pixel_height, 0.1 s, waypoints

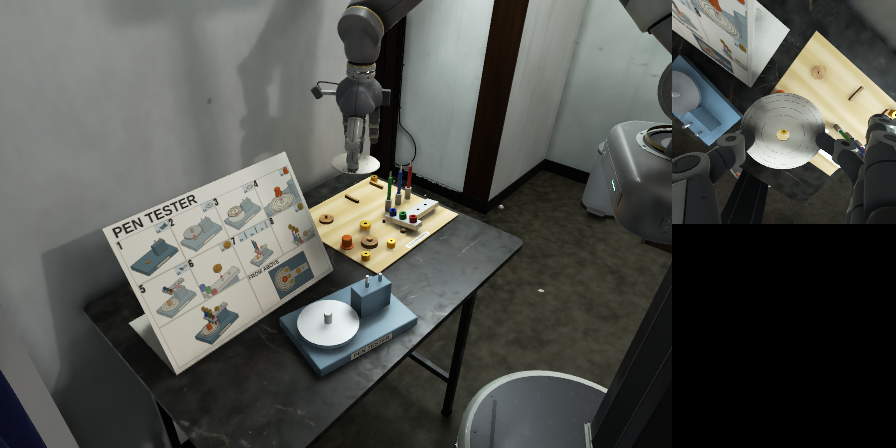R 42 488 988, -4 100 -3, 17 4 99, 74, tips 0 -48 176, 30 106 172, 0 50 178, -30 106 172. Base. Camera 745, 0 57 82, 100 1 0

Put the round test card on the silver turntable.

R351164256500500500485t500504500i500503498m500494500r500503498 B500500499
